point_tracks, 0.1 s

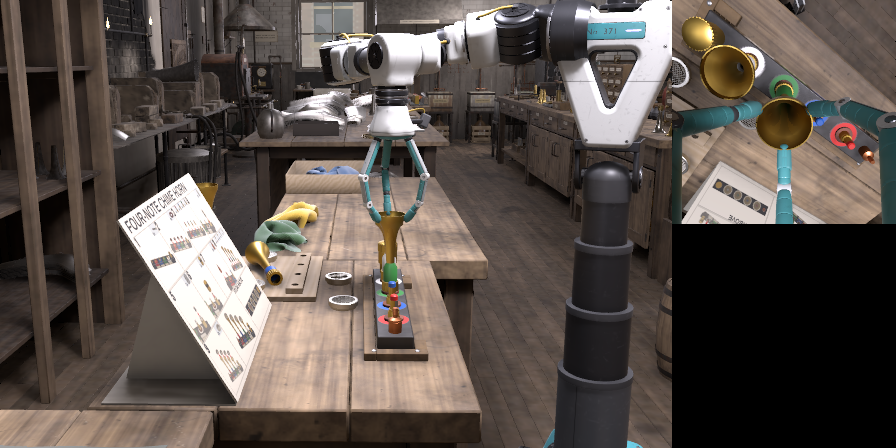R 102 -18 1387, 1 98 21, 11 21 -97, 49, tips 0 -31 199, 26 17 199, -27 16 199. Base. Camera 471, -1 -98 -22
0: (390.3, 149.6, 1.361)
1: (386.5, 210.0, 1.421)
2: (393.1, 217.4, 1.353)
3: (0.000, -0.031, 0.199)
4: (0.026, 0.017, 0.199)
5: (-0.027, 0.016, 0.199)
base: (0.000, 0.000, 0.000)

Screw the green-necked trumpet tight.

0: (391.0, 149.2, 1.362)
1: (396.9, 210.7, 1.410)
2: (383.7, 215.8, 1.365)
3: (0.000, -0.009, 0.193)
4: (0.000, -0.001, 0.190)
5: (-0.001, 0.000, 0.190)
